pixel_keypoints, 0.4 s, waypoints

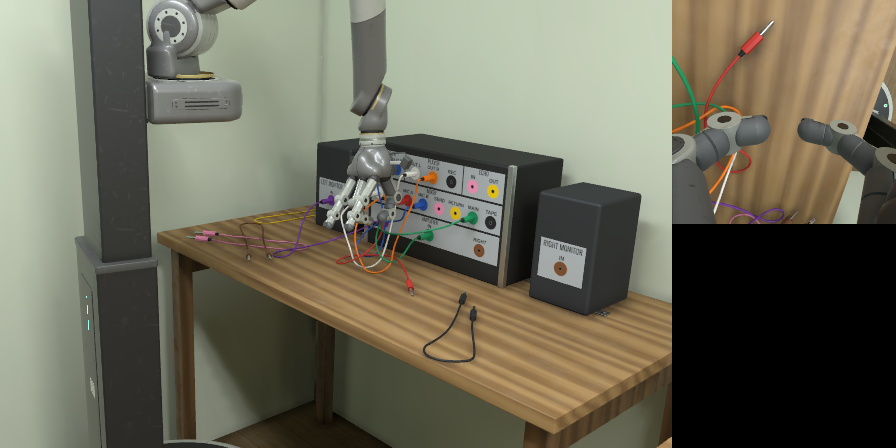R 91 -3 1692, 5 99 13, -68 13 -72, 23, tips 0 -24 157, 30 125 157, 0 22 160, -30 125 157. Camera 599, 3 -96 -27

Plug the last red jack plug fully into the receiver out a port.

R557431481558507486543508497t500500500i500500500m500500500r500500500
